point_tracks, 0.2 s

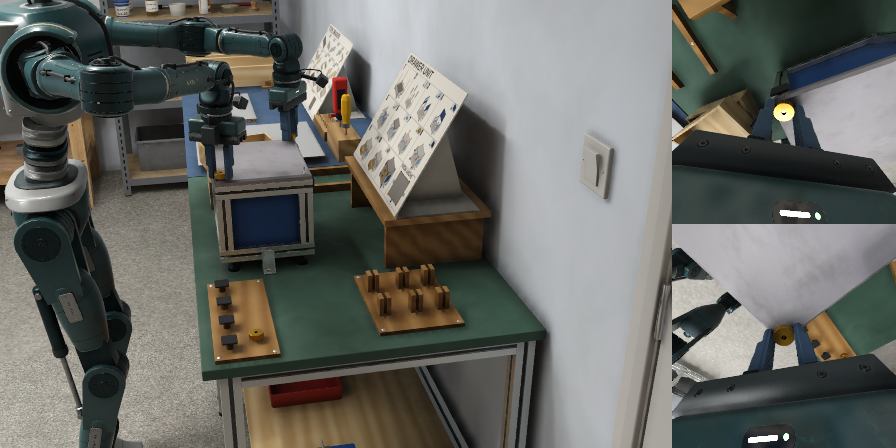R -245 -109 1706, 2 91 41, 95 11 -28, 27. L -112 -218 1941, 2 92 40, -39 38 -84, 27. Base. Camera 1641, -2 -91 -41
0: (215.5, 117.3, 1.656)
1: (209.8, 170.8, 1.712)
2: (229.9, 172.8, 1.699)
10: (286.6, 84.1, 1.893)
11: (284.6, 135.7, 1.922)
12: (292.9, 130.2, 1.961)
base: (0.000, 0.000, 0.000)

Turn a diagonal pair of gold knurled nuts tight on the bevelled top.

0: (215.3, 117.3, 1.656)
1: (213.6, 169.8, 1.717)
2: (226.1, 173.8, 1.694)
10: (286.5, 84.0, 1.894)
11: (283.0, 134.6, 1.930)
12: (294.2, 131.1, 1.954)
